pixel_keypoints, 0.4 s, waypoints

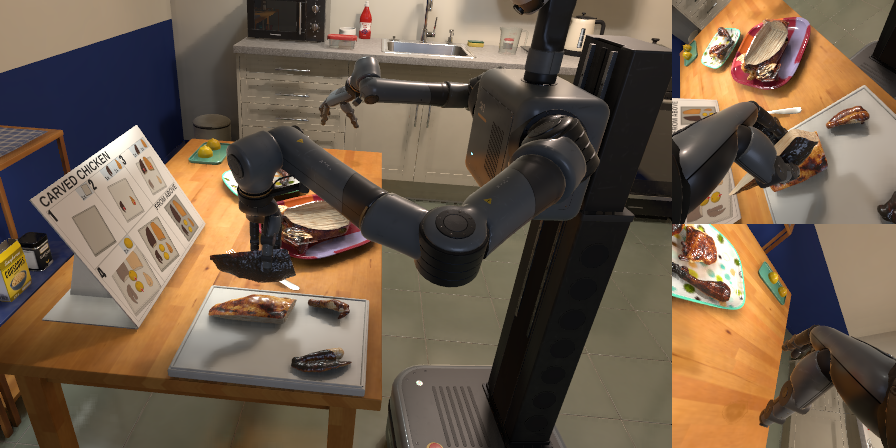R 13 -334 1644, 12 62 77, -92 -22 32, 95, tips 17 -9 123, 29 103 125, 6 103 125, -18 102 121. L -127 70 960, -3 99 13, 1 13 -99, 30, tips 17 -18 124, 25 -62 126, 6 -66 123, -14 -60 122. Base. Camera 1411, 5 -88 -48

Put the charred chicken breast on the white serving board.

R499301500520351499486342501t500500500i500500500m500500500r500500500 L429496462420596441425594428t504476495i498521492m500500500r500502499 B500500500
